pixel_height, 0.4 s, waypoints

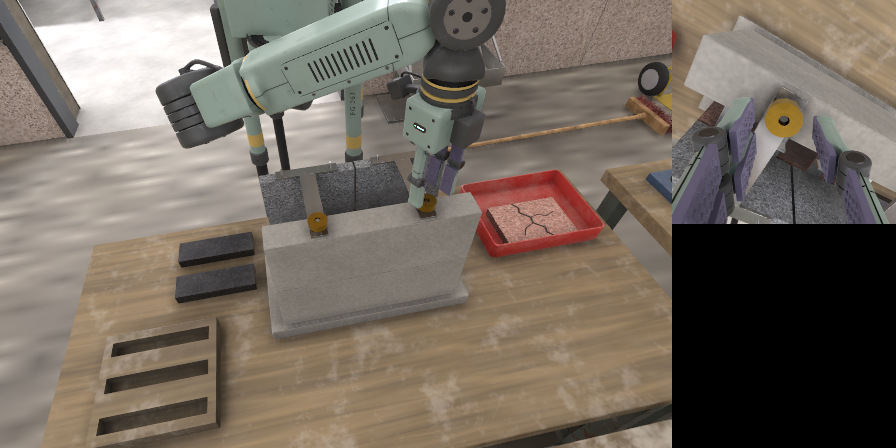R 118 403 421, 0 100 0, -76 0 -65, 41. Base. Camera 711, -3 75 66, 100 4 0

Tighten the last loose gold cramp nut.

R426196286500500500500 B500500500
